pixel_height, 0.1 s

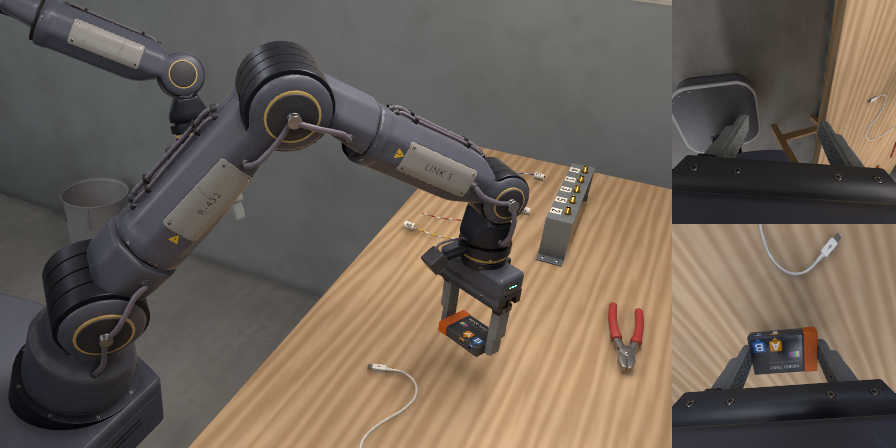R 223 620 810, 1 100 0, -61 0 79, 74. L -164 559 1006, 26 92 -28, 79 -37 -49, 84. Camera 689, 3 49 87, 100 -5 0

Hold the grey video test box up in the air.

R450326086500474500487 L227229128481508481496
